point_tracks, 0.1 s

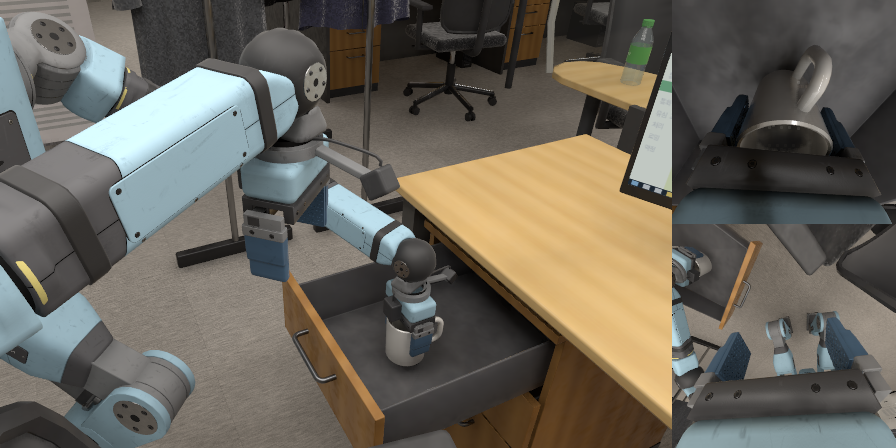R -47 15 567, 0 84 54, -34 51 -79, 94. L 137 209 1037, 0 84 54, 42 49 -76, 80. Camera 1297, 0 -84 -54
0: (284.7, 130.4, 0.502)
1: (310.5, 210.4, 0.612)
2: (266.5, 268.4, 0.522)
10: (410.8, 282.9, 0.972)
11: (420.2, 348.9, 0.999)
12: (393.0, 315.5, 1.075)

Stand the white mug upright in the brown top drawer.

0: (284.4, 130.2, 0.501)
1: (310.2, 210.2, 0.612)
2: (266.1, 268.2, 0.522)
10: (410.7, 284.0, 0.973)
11: (418.6, 348.0, 1.005)
12: (394.2, 318.0, 1.073)
